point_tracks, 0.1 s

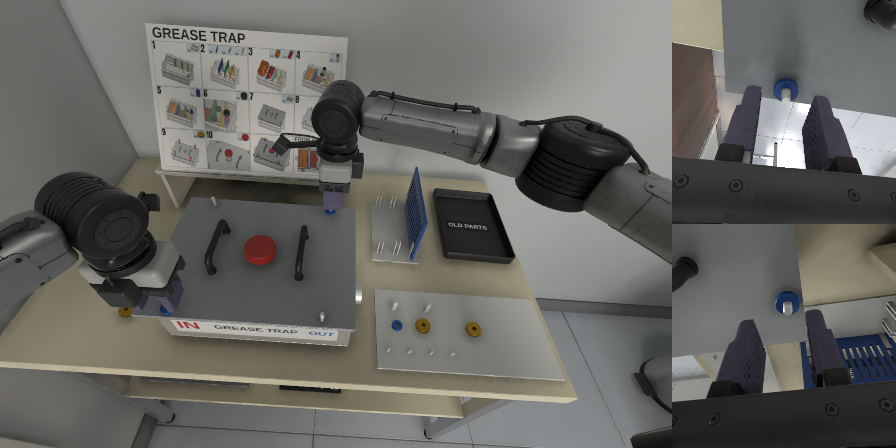R -4 -56 598, -5 67 74, 4 -74 67, 36. L -261 105 449, -6 66 75, 100 7 2, 36. Base. Camera 615, 6 -66 -75
0: (336.3, 141.1, 0.509)
1: (332.1, 204.4, 0.580)
2: (333.4, 184.9, 0.617)
10: (118.2, 244.7, 0.360)
11: (176.1, 296.0, 0.450)
12: (137.4, 293.6, 0.449)
base: (0.000, 0.000, 0.000)

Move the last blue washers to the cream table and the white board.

0: (333.3, 150.5, 0.527)
1: (329.5, 210.6, 0.598)
2: (330.8, 191.1, 0.635)
10: (125.5, 252.6, 0.372)
11: (180.6, 301.1, 0.462)
12: (143.0, 298.7, 0.461)
